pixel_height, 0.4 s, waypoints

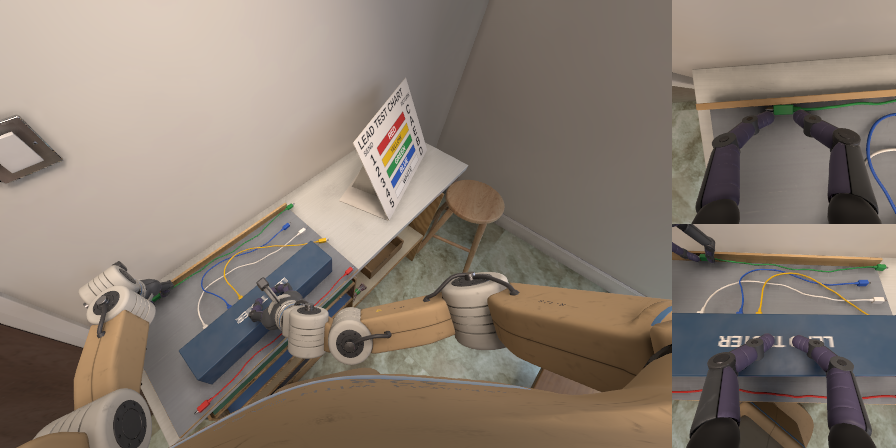R -167 630 244, -51 69 51, 71 1 70, 20, tips 0 -19 146, 0 17 146. L -480 703 266, -24 93 27, 73 -1 68, 22, tips 0 19 146, 0 -19 146. Base. Camera 738, 0 81 59, 100 0 0

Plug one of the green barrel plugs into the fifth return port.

R268298098499500498517t500491503i500509502 L158298026500498501478t500484494i500523490 B500500500
